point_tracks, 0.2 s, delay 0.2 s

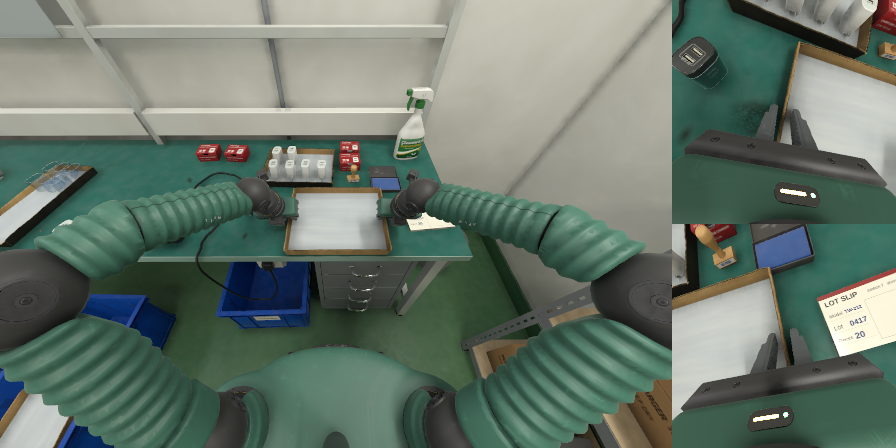R 160 -26 723, -7 13 99, 100 5 7, 24. L -150 -25 723, 8 14 99, 100 -6 -7, 24. Base. Head 0 52. Camera 1334, 0 -61 -79
0: (397.7, 207.8, 0.604)
1: (377.9, 214.7, 0.721)
2: (391.2, 215.4, 0.724)
10: (275.6, 207.7, 0.604)
11: (295.0, 215.0, 0.721)
12: (281.8, 215.8, 0.724)
base: (0.000, 0.000, 0.000)
head: (0.000, 0.909)

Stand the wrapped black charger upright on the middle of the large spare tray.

0: (405.8, 203.9, 0.561)
1: (383.4, 211.9, 0.678)
2: (397.5, 212.6, 0.681)
10: (269.2, 202.0, 0.561)
11: (291.8, 211.0, 0.677)
12: (276.5, 211.6, 0.681)
